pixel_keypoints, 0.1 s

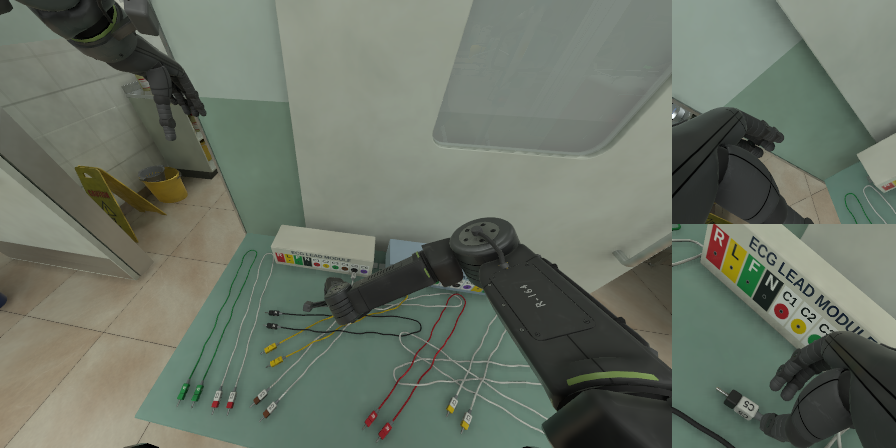R -23 227 683, -16 70 70, 0 -71 71, 19, tips 12 24 105, 20 55 105, 6 55 105, -8 34 55, -18 33 49. L -246 -169 367, 0 70 71, -1 71 -70, 81, tips 13 10 103, 18 -89 104, 3 -90 105, -11 -90 102, -24 -88 86. Base. Camera 694, 0 -70 -71

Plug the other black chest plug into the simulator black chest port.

R492584525486620528487606518t500500500i500500500m500500500r500500500l500500500 L305199500334365500363329500 B500500500
